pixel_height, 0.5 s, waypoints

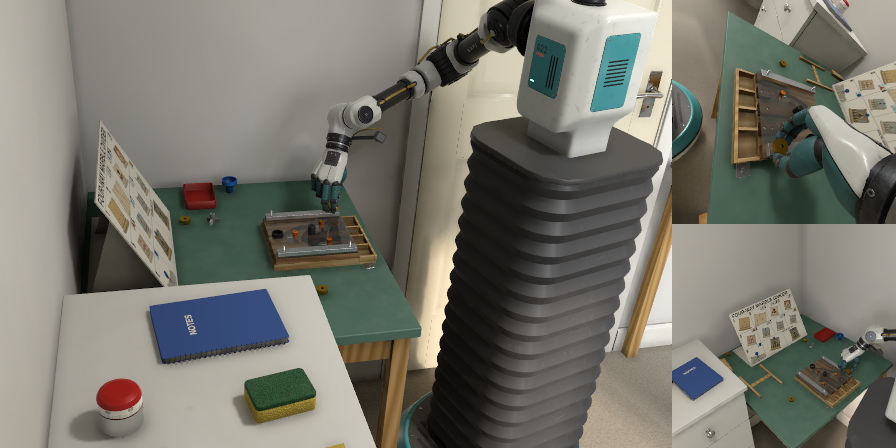R 47 915 1731, 0 100 0, -31 0 -95, 19, tips 14 31 124, 24 65 125, 6 64 125, -10 40 63, -21 39 56. Base. Camera 978, 3 49 87, 100 -6 0

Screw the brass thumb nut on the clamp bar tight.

R332204064499581501484t505526491i498486496m499486494r500501495l500501496 B500500500
